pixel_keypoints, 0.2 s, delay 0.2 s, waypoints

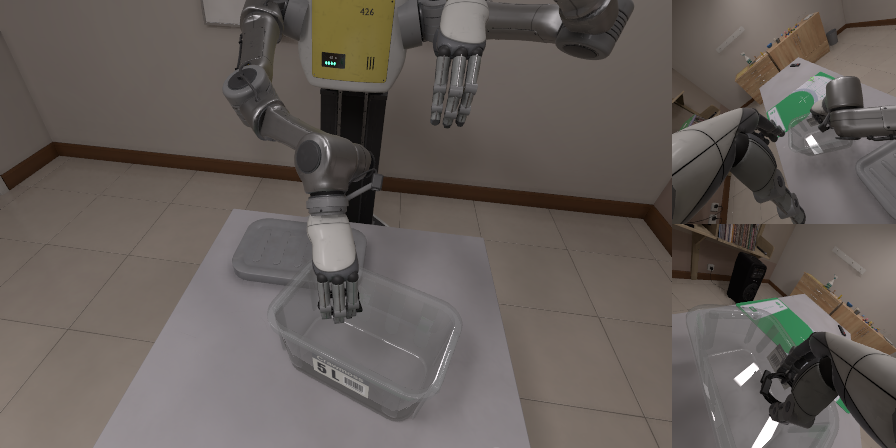R 9 126 646, 0 80 60, 10 59 -80, 40, tips 14 20 134, 25 75 135, 7 77 135, -11 73 131. L 168 -198 631, -3 77 63, 15 -62 77, 104, tips 9 10 133, 25 -112 135, 6 -113 135, -11 -113 131. Camera 652, 3 -77 -63

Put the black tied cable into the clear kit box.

R503590594502645574504675596t500521496i499489497m499494498r500498499 L619194500600296500604339500
